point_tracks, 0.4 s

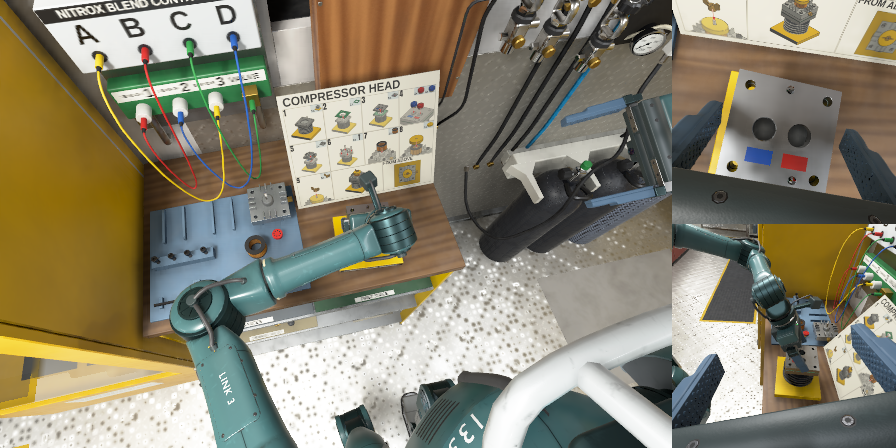R 348 -89 497, -95 24 20, -22 -97 11, 110. L 75 -9 756, -6 -9 99, 99 -11 5, 102. Base. Camera 807, 0 -42 -91
0: (682.6, 134.5, 0.473)
1: (597.9, 204.1, 0.490)
2: (570.4, 115.8, 0.505)
10: (381.0, 224.2, 0.637)
11: (398.2, 215.8, 0.760)
12: (341.8, 221.9, 0.753)
base: (0.000, 0.000, 0.000)

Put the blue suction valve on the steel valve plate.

0: (682.8, 134.5, 0.473)
1: (598.1, 204.1, 0.490)
2: (570.6, 115.7, 0.504)
10: (382.3, 219.3, 0.619)
11: (399.8, 211.6, 0.741)
12: (341.9, 217.8, 0.735)
